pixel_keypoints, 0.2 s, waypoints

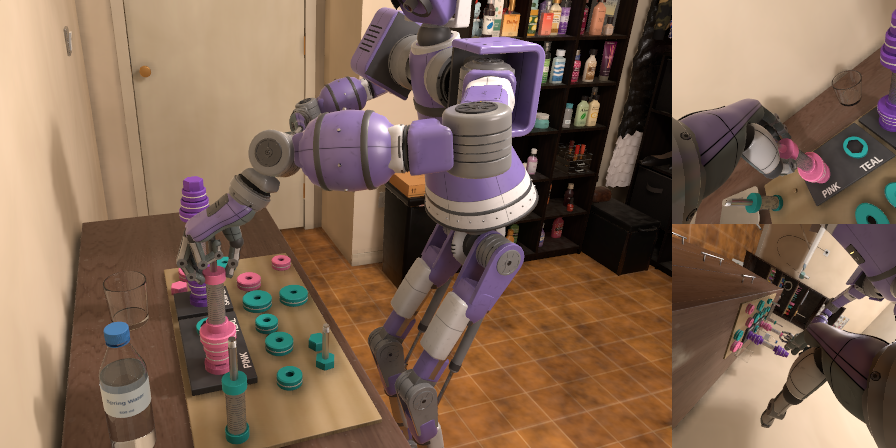R -173 -213 1571, -80 36 -48, 59 35 -72, 96, tips 15 -12 123, 21 106 124, 4 106 125, -13 107 122. L -196 77 933, -2 91 42, 97 -9 23, 29, tips 15 -25 124, 24 -68 126, 6 -69 125, -10 -41 57. Base. Camera 677, 3 -91 -42

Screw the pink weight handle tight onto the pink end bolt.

R472362500t500500500r500500500 L372466498387570492367568506t500487497i499507499m500507498r499499499 B500500500
